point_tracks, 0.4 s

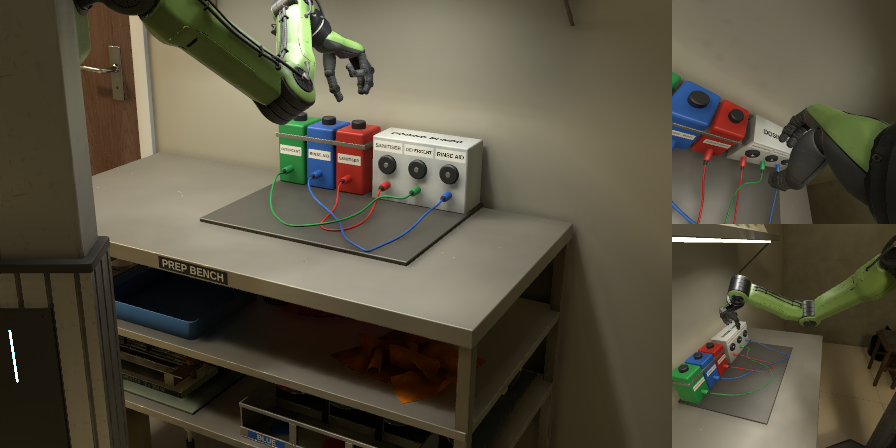R 33 -284 1865, 23 95 22, 79 -32 52, 49, tips 15 15 124, 24 78 125, 6 79 125, -10 40 66. Base. Camera 654, 0 -94 -35
0: (337.1, 35.0, 1.839)
1: (337.6, 94.4, 1.847)
2: (362.6, 86.9, 1.883)
3: (0.015, 0.015, 0.124)
4: (0.024, 0.078, 0.125)
5: (0.006, 0.079, 0.125)
6: (-0.010, 0.040, 0.066)
base: (0.000, 0.000, 0.000)

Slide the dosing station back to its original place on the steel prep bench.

0: (343.6, 46.7, 1.909)
1: (339.2, 103.9, 1.923)
2: (362.3, 97.7, 1.963)
4: (0.024, 0.079, 0.125)
6: (-0.010, 0.041, 0.065)
